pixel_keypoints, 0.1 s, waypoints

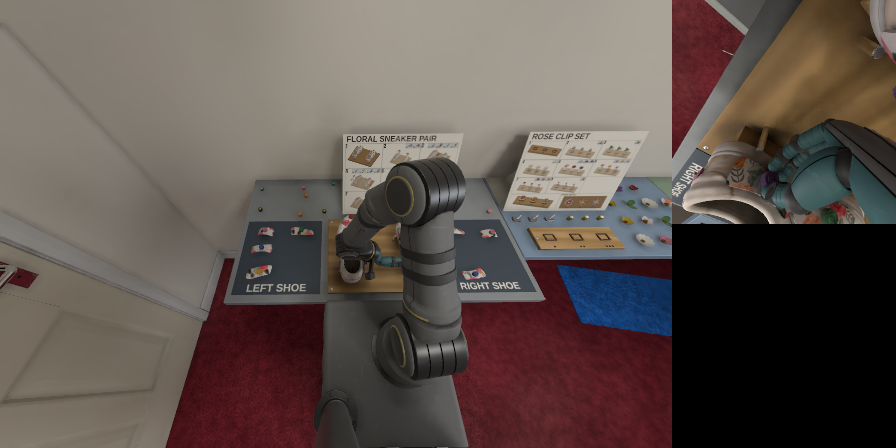R 210 117 707, 100 7 4, -7 32 94, 12, tips 13 27 105, 20 52 106, 5 52 106. Base. Head 0 56. Camera 1535, 0 -56 -83

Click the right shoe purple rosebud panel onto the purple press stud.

R520540468561542461556546476t500497500i499501500m500501500 B501500500 E497499
